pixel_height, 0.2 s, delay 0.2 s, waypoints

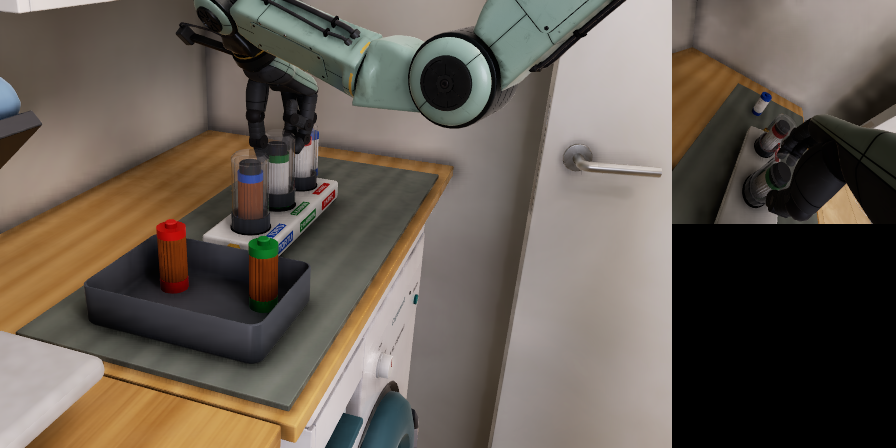R -79 324 1032, 0 100 0, 61 0 79, 49, tips 19 22 149, 31 90 150, 8 90 150, -14 51 68. Camera 474, 2 41 91, 100 -4 0

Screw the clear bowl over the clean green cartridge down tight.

R276144150500500500485t505517497i499491499m499491498
